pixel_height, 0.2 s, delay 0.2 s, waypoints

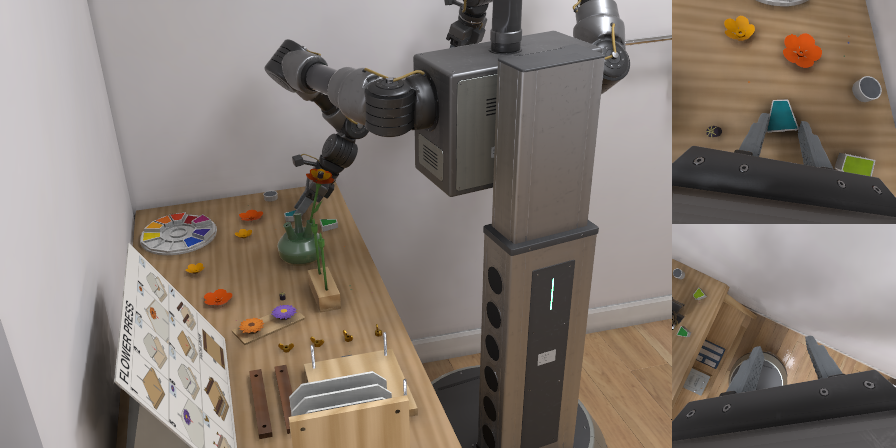R 287 598 2009, -22 92 32, 66 -10 75, 59. L -163 939 1842, -59 81 1, 2 0 100, 42. Base. Camera 962, -3 47 88, 100 6 0

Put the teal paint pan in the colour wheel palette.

R456059364500500500500 L293193073500512500491 B500500500
